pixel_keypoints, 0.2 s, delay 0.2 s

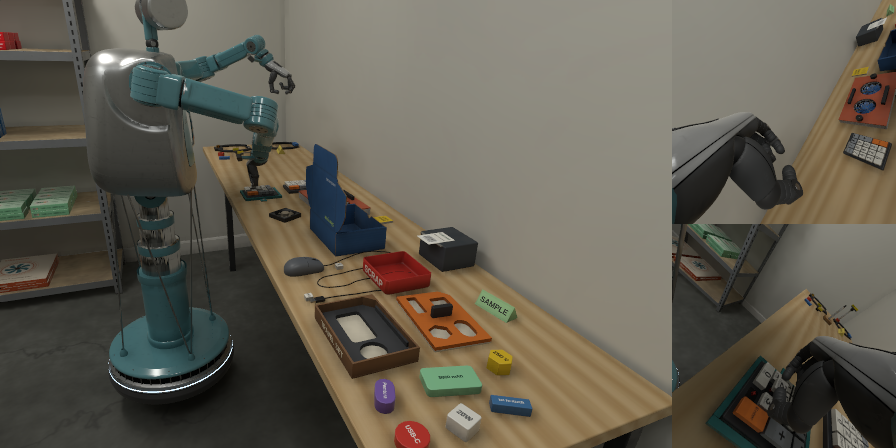R -325 -153 1729, -4 92 40, -37 -39 85, 6, tips 18 31 107, 18 60 108, 6 45 63. L -224 -537 1827, 0 93 38, -100 -2 4, 12, tips 18 -28 106, 17 -66 108, 7 -43 74. Base. Camera 1358, 3 -93 -38

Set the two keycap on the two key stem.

R416398500418442504417440498t500506497i501494497m500500500 L444261500t500500501i500501500m500500500 B500500500
